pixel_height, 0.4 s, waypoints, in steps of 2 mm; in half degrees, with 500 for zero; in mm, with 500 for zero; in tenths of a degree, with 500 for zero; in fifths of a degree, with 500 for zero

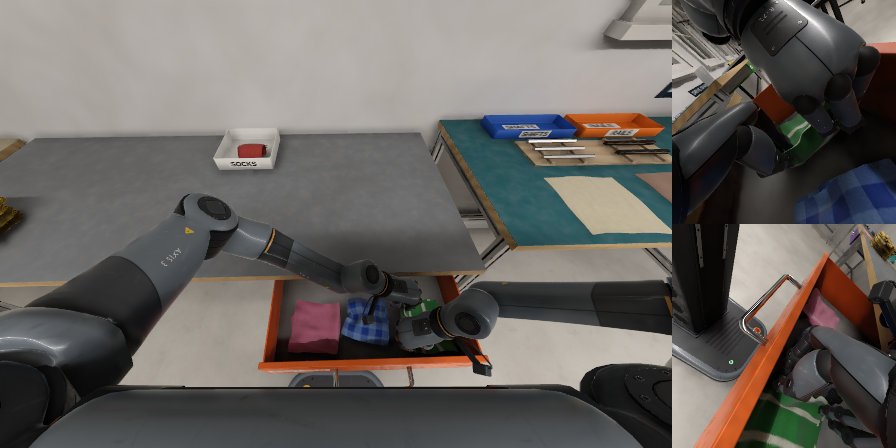R 200 659 112, 19 98 0, -98 19 0, 0, tips 16 33 124, 24 49 124, 6 50 125, -13 48 122. L 203 663 215, 20 98 2, -98 20 0, 1, tips 16 -34 124, 24 -51 125, 6 -52 125, -13 -48 121. Base. Head 0 52. Camera 1374, 0 79 62, 100 0 0

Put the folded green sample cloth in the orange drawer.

R406345352500500500500t503520493i499490496m500494497r500500500 L399306350500500500499t503481494i499511495m500505498r500500500 B500500500 E500500
